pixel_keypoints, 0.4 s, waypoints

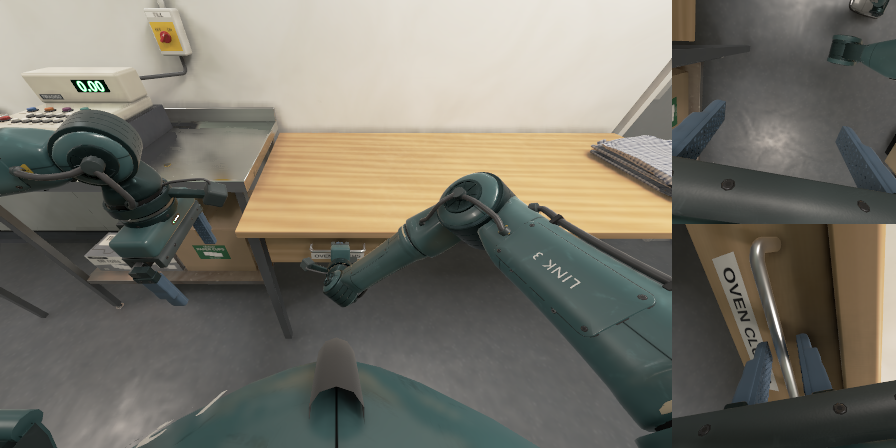R 11 80 698, 0 -28 96, 0 -96 -28, 26. L -236 69 388, 3 71 71, 0 71 -71, 110. Base. Head 0 43. Camera 1280, 0 -73 -68

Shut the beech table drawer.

R503572464502557474503526466
